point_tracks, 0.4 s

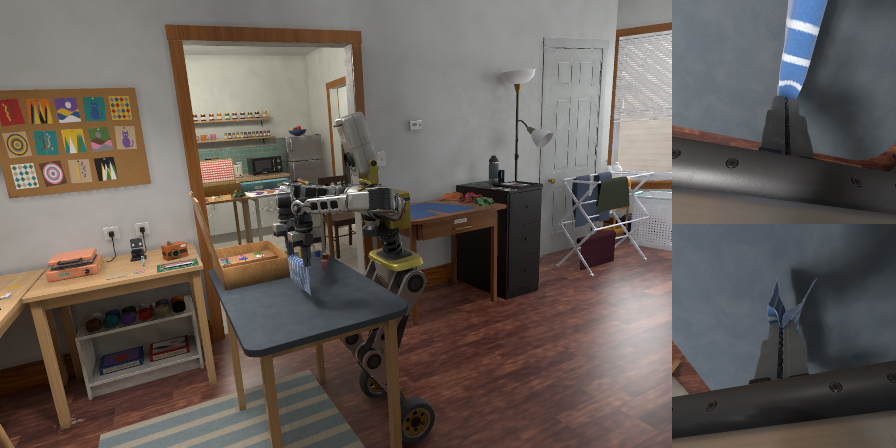R -182 112 1629, 9 98 17, 90 -15 40, 2. L -106 142 1472, 7 98 21, 90 -15 41, 2. Base. Camera 1416, -7 -97 -21
0: (286.3, 221.6, 1.609)
1: (287.1, 251.4, 1.625)
2: (292.3, 250.4, 1.634)
10: (302.9, 229.9, 1.447)
11: (308.6, 261.4, 1.477)
12: (303.1, 262.6, 1.468)
base: (0.000, 0.000, 0.000)

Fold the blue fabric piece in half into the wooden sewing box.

0: (276.2, 208.3, 1.644)
1: (277.4, 237.6, 1.661)
2: (282.1, 236.6, 1.671)
10: (296.0, 214.0, 1.494)
11: (301.7, 244.8, 1.525)
12: (296.7, 246.0, 1.514)
